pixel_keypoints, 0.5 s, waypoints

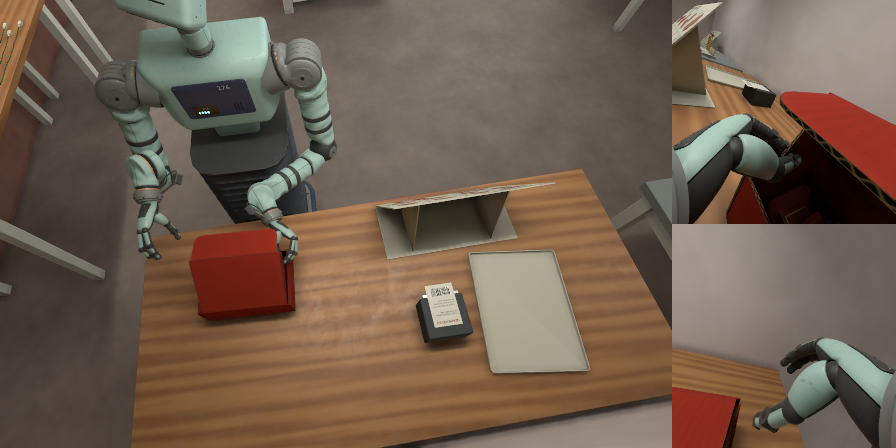R -425 54 887, 41 79 46, -31 59 -74, 64, tips 12 1 105, 18 78 105, 3 78 106. L -153 103 1006, -14 98 -10, -99 -13 11, 0, tips 21 -36 103, 18 -46 104, 6 -46 104. Base. Camera 1053, -4 -43 -90

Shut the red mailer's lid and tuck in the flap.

R367469477389506506387540506t500500500i500500500m500500500 L452491500442552500449554500t502484492i499511495m499506497 B500500500
